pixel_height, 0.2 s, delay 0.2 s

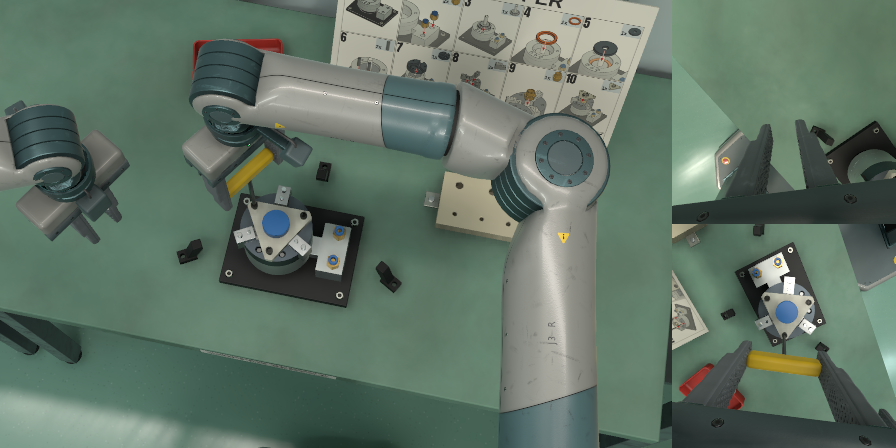R -101 1109 438, 0 100 0, -70 0 -71, 79. L -299 1169 395, 0 100 0, 66 0 75, 29. Base. Camera 1328, 1 95 32, 100 -1 0

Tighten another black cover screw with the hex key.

R248178211500482499490 L100222159 B500500500
